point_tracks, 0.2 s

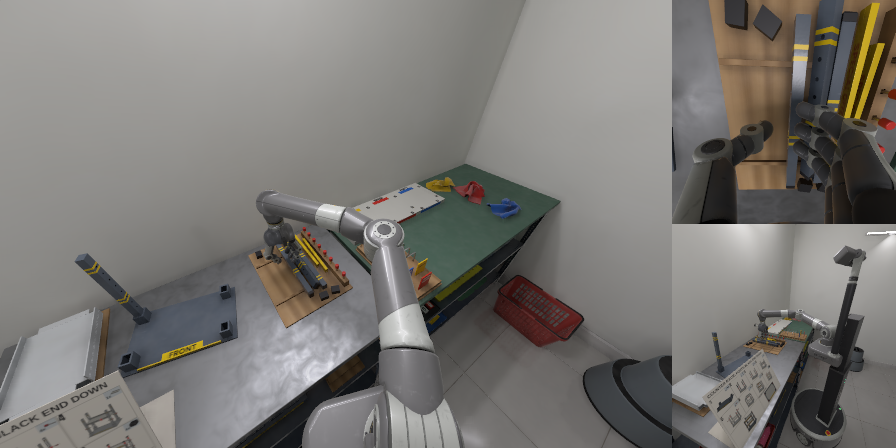R -215 136 952, 1 75 66, 84 -37 40, 28, tips 0 -27 176, 30 24 178, 0 24 178, -30 25 178. Base. Camera 807, 0 -77 -64
0: (278.2, 235.0, 0.873)
1: (277.9, 258.1, 0.942)
2: (288.5, 253.2, 0.962)
3: (0.000, -0.027, 0.176)
4: (0.030, 0.024, 0.178)
5: (0.000, 0.024, 0.178)
6: (-0.030, 0.025, 0.178)
base: (0.000, 0.000, 0.000)

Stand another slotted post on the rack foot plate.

0: (283.2, 235.6, 0.887)
1: (282.2, 259.0, 0.953)
2: (292.6, 254.2, 0.974)
3: (0.000, -0.027, 0.175)
5: (0.000, 0.025, 0.178)
